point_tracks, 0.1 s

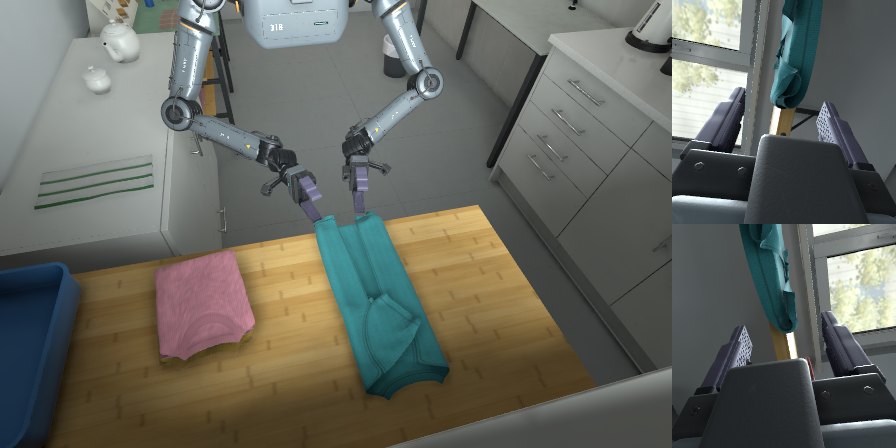R -55 -46 955, 50 68 -54, 3 -64 -77, 76. L 68 -71 981, 3 77 -63, -3 63 77, 78. Base. Camera 1600, 3 -63 -77
0: (294.2, 178.0, 1.020)
1: (314.5, 217.5, 0.992)
2: (313.9, 192.9, 0.918)
10: (356.9, 166.9, 1.056)
11: (358.5, 208.9, 1.018)
12: (361.6, 183.9, 0.943)
base: (0.000, 0.000, 0.000)

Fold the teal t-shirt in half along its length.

0: (294.2, 178.2, 1.021)
1: (314.6, 218.1, 0.994)
2: (313.9, 192.8, 0.918)
